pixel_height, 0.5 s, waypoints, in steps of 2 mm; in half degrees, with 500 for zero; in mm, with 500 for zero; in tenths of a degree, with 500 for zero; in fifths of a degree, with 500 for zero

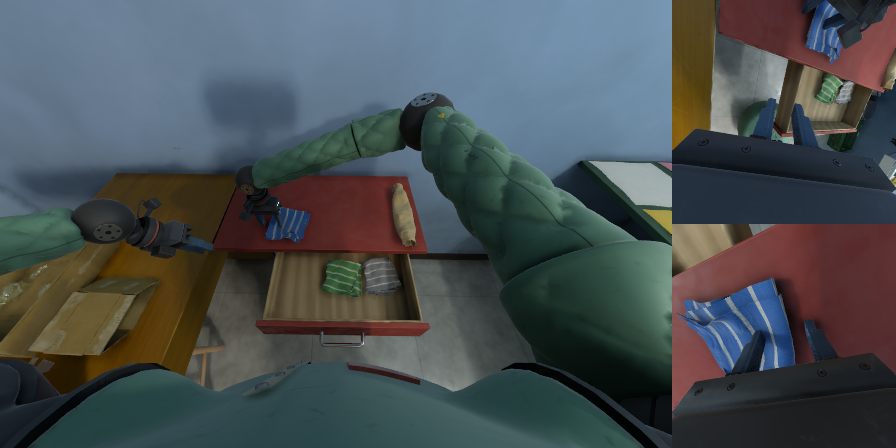R -237 660 519, 9 100 -1, -99 9 11, 56. L -358 523 325, 42 87 25, 90 -43 -1, 24. Base. Head 0 52. Camera 1435, 0 79 62, 100 -1 0

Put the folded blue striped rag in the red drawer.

R272223386500501497480 L203247456499501500500 B500500500 E501500
